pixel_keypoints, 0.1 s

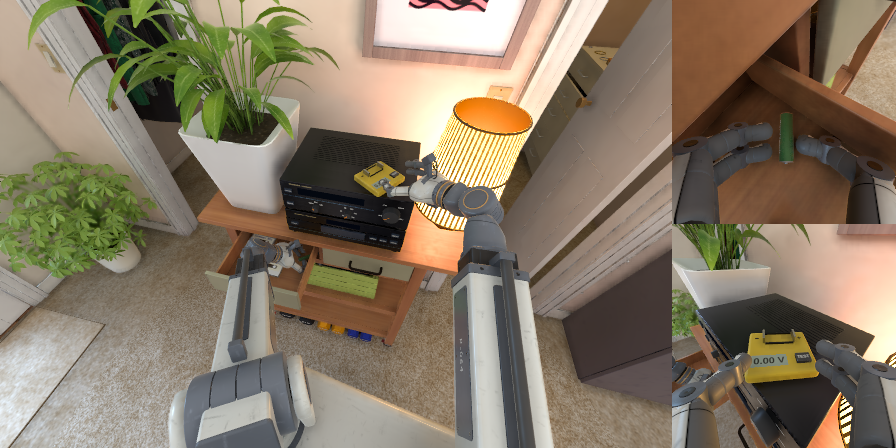R 159 -125 714, -46 -39 80, 84 -48 25, 69, tips 0 -44 145, 12 43 146, -12 42 146. L -121 127 1049, 52 18 83, 39 82 -42, 22, tips 0 20 130, 12 -19 131, -12 -19 131. Camera 882, 0 -66 -75

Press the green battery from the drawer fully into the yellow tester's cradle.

R594447500546439499575414501t500500500i500500500m500500500 L446544502470558500465539504t500500500i500500500m500500500
